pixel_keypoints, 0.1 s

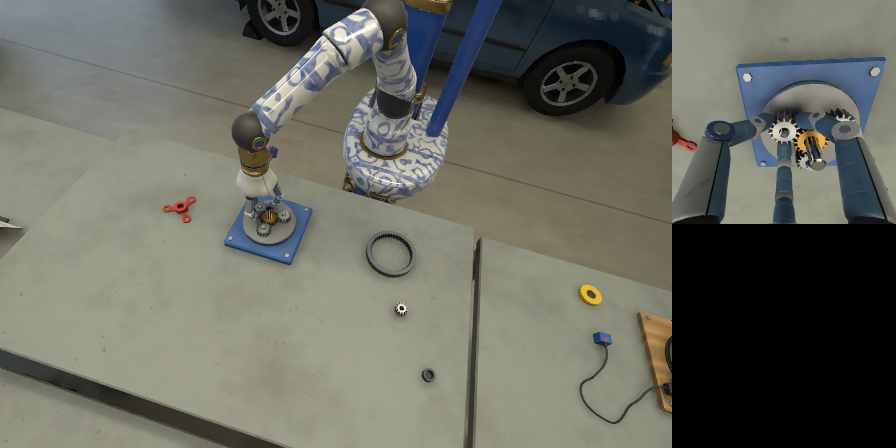R -196 -45 873, -12 54 84, 66 67 -34, 30, tips 0 -22 147, 20 11 146, -20 12 146. Base. Camera 774, 11 -56 -82

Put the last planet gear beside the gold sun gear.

R420429504420467501427481507t500517493i482487490m516488491 B500500500
